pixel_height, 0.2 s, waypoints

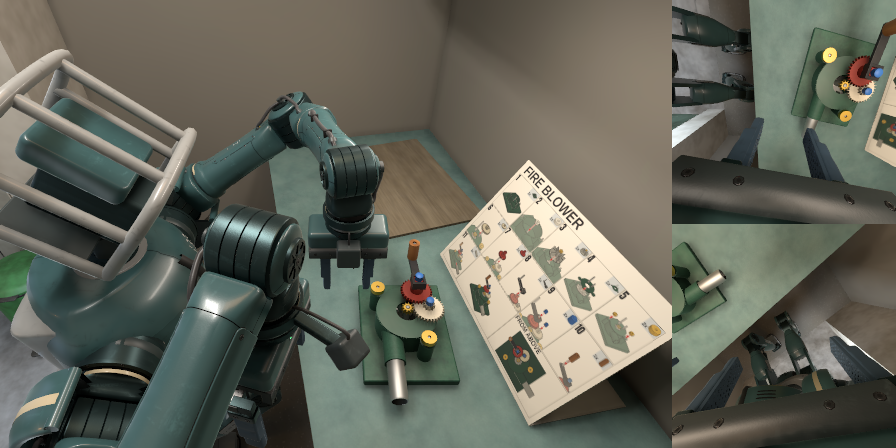R -62 430 219, -1 100 0, -26 0 -96, 110. L 20 495 421, 0 100 1, 100 0 1, 51. Base. Camera 733, 0 67 75, 100 -1 0

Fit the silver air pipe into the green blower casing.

R277380303 L341275244500500501500 B500500500
